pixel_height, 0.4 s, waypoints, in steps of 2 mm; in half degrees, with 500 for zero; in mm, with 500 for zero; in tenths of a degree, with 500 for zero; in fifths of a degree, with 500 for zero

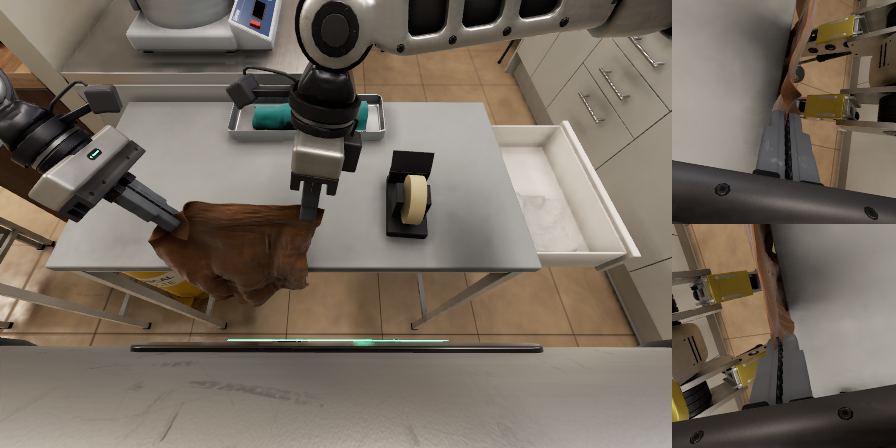R -36 320 191, -18 94 -29, 0 30 96, 2. L -229 337 187, 58 78 -24, 0 -30 -96, 2. Base. Head 0 62. Camera 1249, 0 88 47, 100 0 0

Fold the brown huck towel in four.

R309192460499500500498 L176202453499500500499 E501499
